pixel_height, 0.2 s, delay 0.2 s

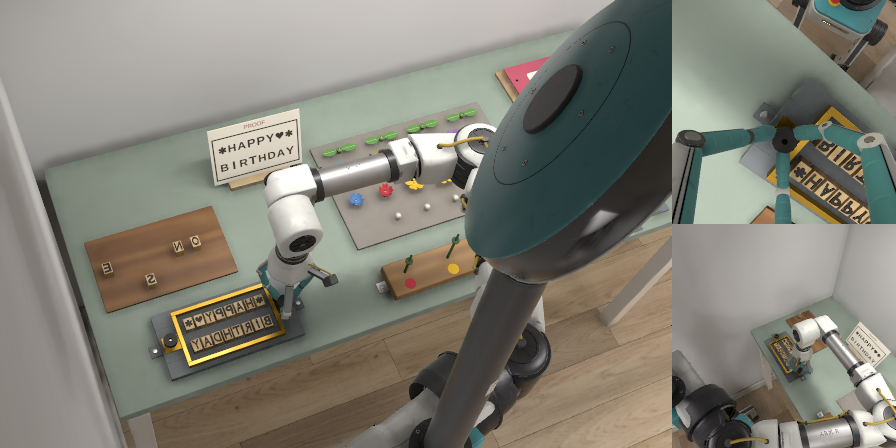R 76 1531 721, 0 100 0, -85 0 -53, 20, tips 0 -16 198, 13 10 199, -15 7 199. Base. Camera 1572, 10 86 50, 99 -11 0

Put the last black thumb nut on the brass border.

R283300039500486500501t500499500i501501500m499500500 B500500500
